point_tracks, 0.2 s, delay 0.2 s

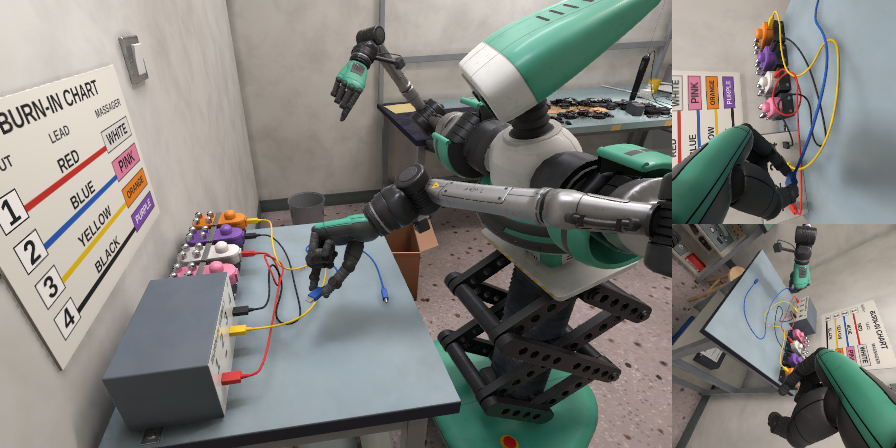R 22 -301 1025, -38 78 49, -11 49 -87, 11, tips 15 28 124, 15 66 126, 7 43 74, -10 40 66, -21 39 59. L -26 102 614, -40 91 -12, 78 27 -57, 4, tips 15 -33 124, 16 -59 126, 7 -45 63, -10 -43 57, -22 -41 51. Base. Camera 489, -4 -87 -49
0: (361.4, 70.8, 0.966)
1: (343.6, 112.3, 1.038)
2: (342.6, 115.0, 1.011)
3: (0.015, 0.028, 0.124)
4: (0.015, 0.066, 0.126)
5: (0.007, 0.043, 0.074)
6: (-0.010, 0.040, 0.066)
7: (-0.021, 0.039, 0.059)
10: (348.4, 218.8, 0.628)
11: (325.0, 287.4, 0.607)
12: (314.1, 282.1, 0.620)
13: (0.015, -0.033, 0.124)
14: (0.016, -0.059, 0.126)
15: (0.007, -0.045, 0.063)
16: (-0.010, -0.043, 0.057)
17: (-0.022, -0.041, 0.051)
base: (0.000, 0.000, 0.000)

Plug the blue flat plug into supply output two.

0: (361.4, 71.0, 0.966)
1: (343.7, 112.5, 1.039)
2: (342.7, 115.1, 1.012)
10: (339.1, 243.5, 0.564)
11: (296.3, 310.0, 0.566)
12: (291.3, 302.3, 0.582)
13: (0.017, -0.045, 0.121)
14: (0.017, -0.045, 0.121)
16: (-0.010, -0.043, 0.056)
17: (-0.022, -0.042, 0.051)
